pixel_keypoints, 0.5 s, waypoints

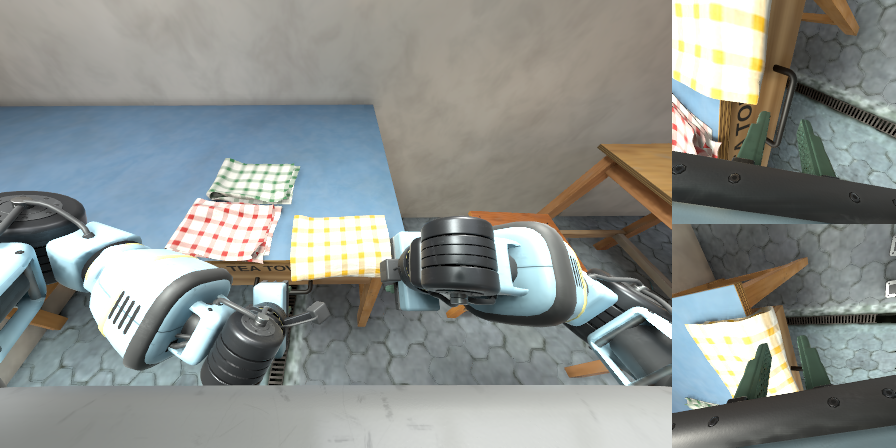R 107 102 430, -9 32 94, 1 95 -32, 31. L -107 159 470, 0 5 100, 0 100 -5, 32. Base. Head 0 52. Camera 1251, 0 -62 -78

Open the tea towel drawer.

R585557483554554489557599479 L422669609440634590440603572 B500500500 E499499
